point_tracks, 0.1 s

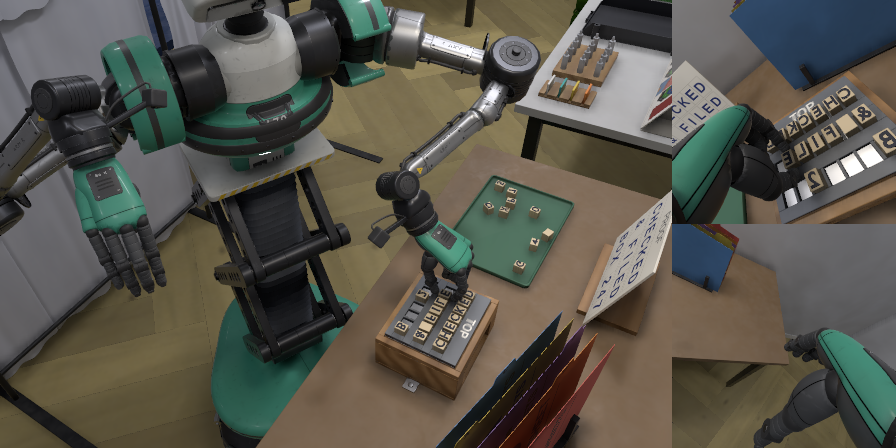R -262 39 822, 5 72 69, 48 59 -65, 96, tips 15 -12 123, 21 106 124, 4 106 125, -13 107 122, -28 104 102. L 196 122 1083, 6 74 67, -85 -31 43, 12, tips 15 -28 124, 16 -65 125, 7 -45 63, -11 -43 56, -22 -42 51. Base. Camera 954, -5 -71 -70
0: (116.4, 184.2, 0.739)
1: (131.9, 225.8, 0.859)
2: (154.9, 279.1, 0.784)
3: (0.015, -0.012, 0.123)
4: (0.021, 0.106, 0.124)
5: (0.004, 0.106, 0.125)
6: (-0.013, 0.107, 0.122)
7: (-0.028, 0.104, 0.102)
10: (448.0, 242.7, 1.003)
11: (435.7, 287.5, 1.090)
12: (452.2, 293.8, 1.076)
13: (0.015, -0.028, 0.124)
14: (0.016, -0.065, 0.125)
15: (0.007, -0.045, 0.063)
16: (-0.011, -0.043, 0.056)
17: (-0.022, -0.042, 0.051)
base: (0.000, 0.000, 0.000)

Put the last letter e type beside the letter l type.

0: (116.3, 184.1, 0.738)
1: (131.8, 225.8, 0.859)
2: (154.8, 279.1, 0.784)
10: (449.2, 238.8, 0.994)
11: (434.9, 283.0, 1.083)
12: (452.8, 290.3, 1.069)
13: (0.015, -0.027, 0.124)
14: (0.016, -0.068, 0.125)
15: (0.007, -0.045, 0.064)
16: (-0.011, -0.042, 0.056)
